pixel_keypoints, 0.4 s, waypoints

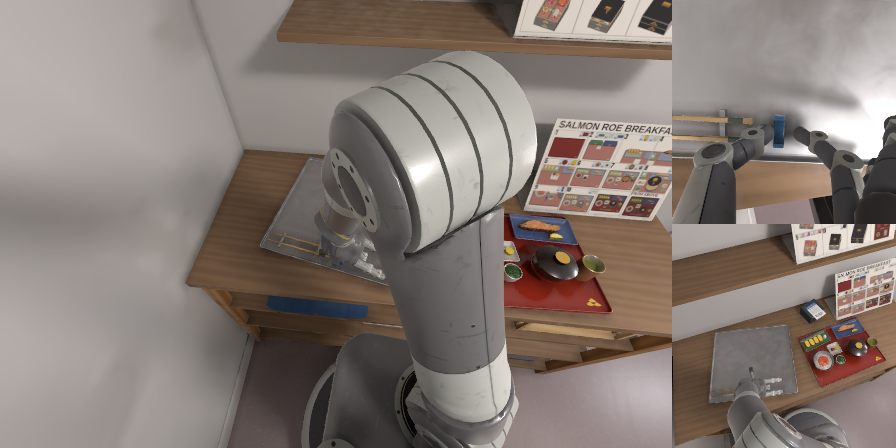R 26 95 830, 7 37 93, 95 26 -18, 25, tips 0 -25 176, 30 125 157, 0 23 178, -30 125 157. Base. Camera 766, 0 -57 -82

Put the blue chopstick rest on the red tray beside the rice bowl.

R506528505499542505516551503t500500500i500500500m500500500r500500500 B500500500
